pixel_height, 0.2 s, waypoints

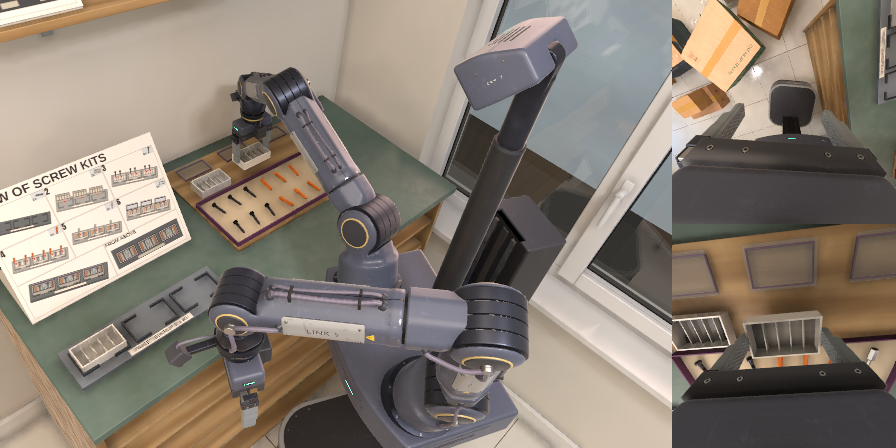R -115 1062 1314, 0 100 0, 71 0 71, 100. L -46 816 428, 0 100 0, -35 0 94, 110. Base. Camera 1135, 9 71 70, 99 -13 0

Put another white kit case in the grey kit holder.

R247153093500500500490 L238384318500500500500 B500500500
